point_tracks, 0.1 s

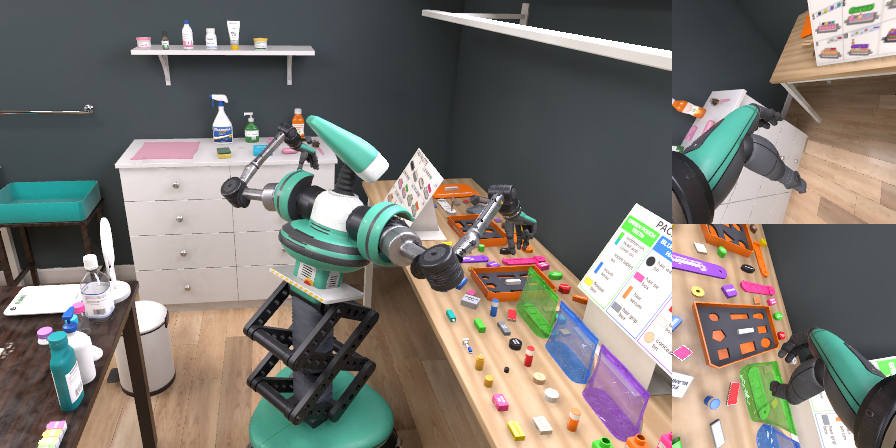R 563 75 1640, 13 97 22, 69 -24 68, 39, tips 15 20 124, 23 74 125, 6 74 125, -10 40 66, -21 39 60. L -123 -232 2289, -1 91 42, -62 32 -71, 96, tips 15 12 123, 21 -106 124, 4 -106 125, -13 -107 122, -28 -104 102. Base. Camera 953, 2 -91 -42
0: (514.5, 209.4, 1.614)
1: (512.1, 249.8, 1.620)
2: (520.8, 244.6, 1.660)
3: (0.015, 0.020, 0.124)
4: (0.023, 0.074, 0.125)
5: (0.006, 0.074, 0.125)
6: (-0.010, 0.040, 0.066)
7: (-0.021, 0.039, 0.060)
10: (306.3, 142.5, 2.239)
11: (297.6, 172.8, 2.248)
12: (315.3, 166.2, 2.331)
13: (0.015, 0.012, 0.123)
14: (0.021, -0.106, 0.124)
15: (0.004, -0.106, 0.125)
16: (-0.013, -0.107, 0.122)
17: (-0.028, -0.104, 0.102)
base: (0.000, 0.000, 0.000)

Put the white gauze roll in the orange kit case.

0: (527.7, 216.4, 1.629)
1: (526.5, 256.5, 1.630)
2: (535.9, 251.4, 1.669)
3: (0.015, 0.019, 0.124)
10: (306.3, 142.5, 2.239)
11: (297.6, 172.8, 2.247)
12: (315.3, 166.2, 2.330)
